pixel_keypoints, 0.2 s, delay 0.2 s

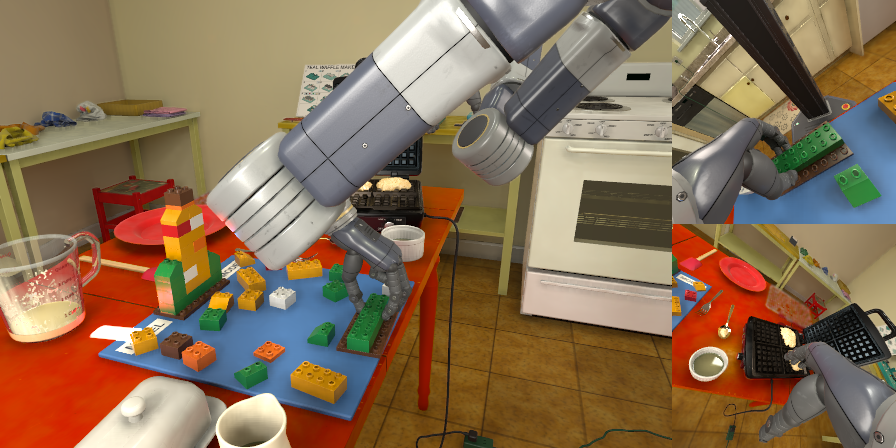R 248 -194 983, 3 93 35, -79 -20 58, 96, tips 15 -12 123, 21 106 124, 4 106 125, -13 107 122, -28 104 102. L 58 128 733, 3 93 36, -95 -9 31, 25, tips 16 -27 124, 24 -67 125, 7 -67 124, -10 -43 56, -22 -41 51. Base. Camera 414, -2 -93 -35

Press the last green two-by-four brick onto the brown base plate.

R621268502t500500500 L536512500521617500552624499t500503500i500497500m500497500r500501500l500500500 B500500500
